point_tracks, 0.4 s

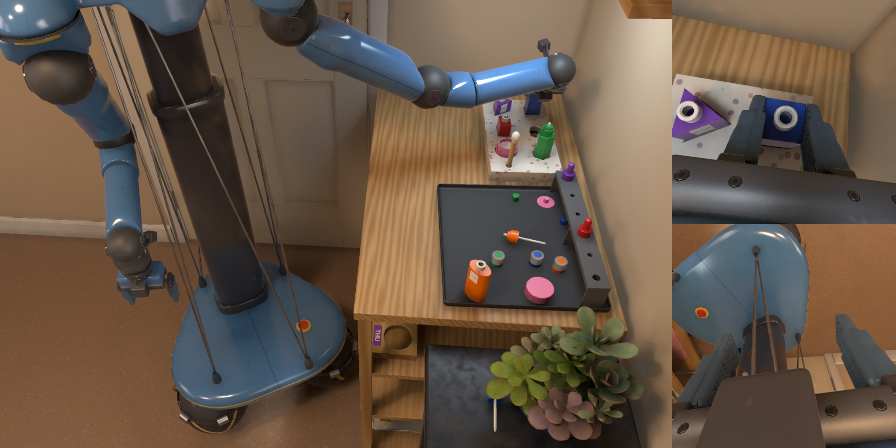R -440 175 1375, 1 59 81, -100 6 -3, 94. L 547 -364 1555, 11 -2 99, 99 4 -11, 36. Base. Camera 1821, -5 -69 -72
0: (138.5, 269.7, 1.278)
1: (176.7, 294.1, 1.377)
2: (129.1, 296.9, 1.374)
10: (546.7, 79.4, 1.436)
11: (545.9, 89.8, 1.552)
12: (524.9, 89.4, 1.558)
base: (0.000, 0.000, 0.000)

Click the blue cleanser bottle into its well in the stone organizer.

0: (139.2, 269.6, 1.278)
1: (177.2, 294.0, 1.377)
2: (129.7, 296.8, 1.374)
10: (544.8, 85.7, 1.452)
11: (541.6, 97.5, 1.569)
12: (525.0, 97.0, 1.573)
